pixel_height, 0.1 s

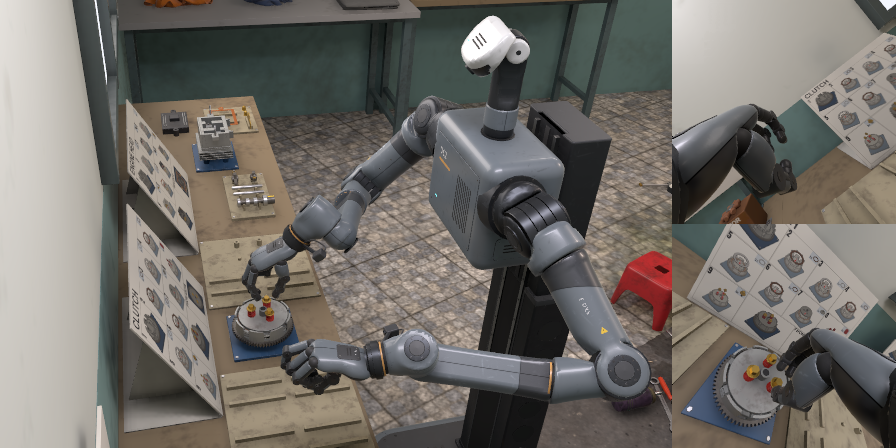R -115 1053 1298, -5 100 -1, -99 -5 -13, 23, tips 16 27 123, 25 66 124, 6 66 125, -13 40 67. L -35 956 937, -66 75 -4, 75 66 5, 13, tips 17 -26 108, 26 -67 110, 6 -44 75, -13 -40 67. Base. Camera 1154, 2 55 83, 100 -4 0

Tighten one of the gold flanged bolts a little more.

R266291102499454500501t499500500i500500500m500500500r500500500 L294380198t500500500i500500500m500500500r500500499 B500500500
